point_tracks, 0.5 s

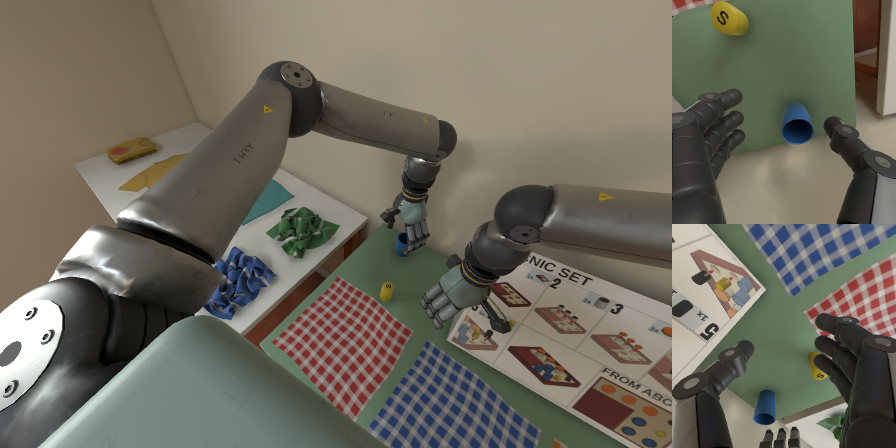R 255 191 543, 0 69 73, -95 24 -22, 60, tips 0 -39 145, 23 38 147, 0 38 147, -23 38 147. L 190 33 702, -1 70 71, -48 -63 61, 80, tips 0 50 145, 23 -47 147, 0 -48 147, -23 -48 147. Base. Head 32 46. Camera 680, 0 -70 -72
0: (469.6, 280.4, 0.456)
1: (462.6, 302.1, 0.552)
2: (432.9, 313.2, 0.534)
3: (0.000, -0.039, 0.145)
4: (0.023, 0.038, 0.147)
5: (0.000, 0.038, 0.147)
6: (-0.023, 0.038, 0.147)
10: (409.5, 202.9, 0.616)
11: (389.5, 223.4, 0.732)
12: (411.5, 245.9, 0.671)
13: (0.000, 0.050, 0.145)
14: (0.023, -0.047, 0.147)
15: (0.000, -0.048, 0.147)
16: (-0.023, -0.048, 0.147)
base: (0.000, 0.000, 0.000)
head: (0.551, 0.799)

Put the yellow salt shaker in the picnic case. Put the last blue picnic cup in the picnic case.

0: (419.9, 256.4, 0.518)
1: (422.2, 280.5, 0.613)
2: (393.2, 288.3, 0.598)
3: (0.000, -0.040, 0.145)
4: (0.023, 0.038, 0.146)
5: (0.000, 0.039, 0.147)
6: (-0.023, 0.039, 0.147)
10: (417.0, 198.2, 0.672)
11: (397.8, 217.8, 0.789)
12: (418.0, 238.4, 0.727)
15: (0.000, -0.048, 0.146)
head: (0.548, 0.798)
